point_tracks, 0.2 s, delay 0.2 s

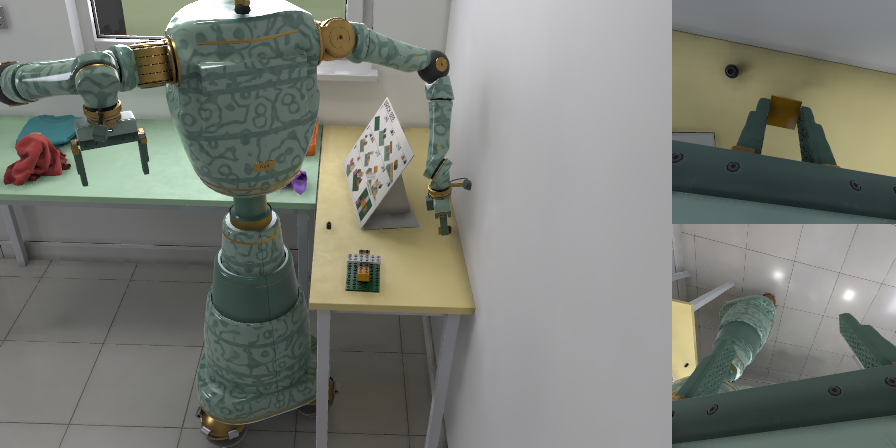R -449 -103 1373, -2 83 56, -91 22 -35, 110. L 329 11 2060, 17 81 56, -6 57 -82, 31. Base. Camera 1233, 2 -82 -57
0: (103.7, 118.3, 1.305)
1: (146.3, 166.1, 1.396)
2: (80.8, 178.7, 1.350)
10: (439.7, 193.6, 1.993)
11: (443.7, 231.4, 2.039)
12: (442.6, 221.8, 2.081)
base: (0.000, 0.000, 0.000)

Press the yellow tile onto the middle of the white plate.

0: (103.6, 118.5, 1.305)
1: (146.3, 166.2, 1.396)
2: (80.8, 178.9, 1.350)
10: (413.4, 195.1, 1.933)
11: (417.8, 231.0, 1.991)
12: (417.6, 227.1, 2.008)
